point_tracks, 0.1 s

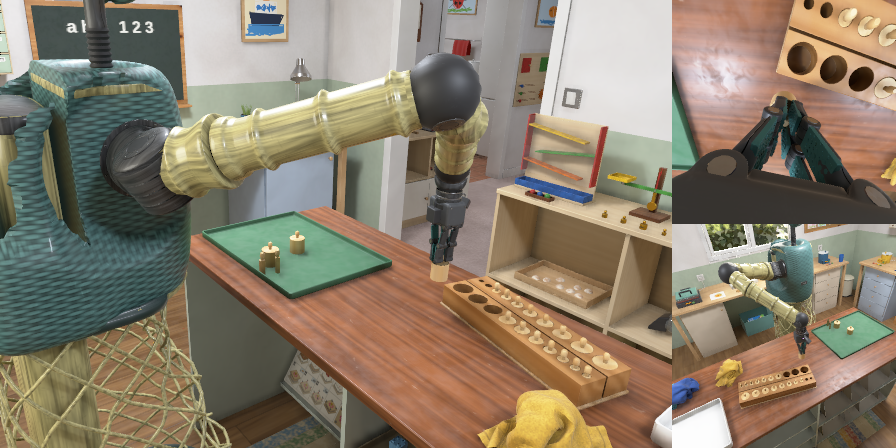R 266 77 1396, -4 93 36, 42 34 -84, 6. Base. Camera 727, 3 -93 -36
0: (446.0, 208.5, 1.353)
1: (437.6, 251.4, 1.407)
2: (443.6, 255.4, 1.385)
base: (0.000, 0.000, 0.000)

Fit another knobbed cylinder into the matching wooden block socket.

0: (465.5, 213.7, 1.327)
1: (457.2, 257.7, 1.378)
2: (462.1, 260.9, 1.361)
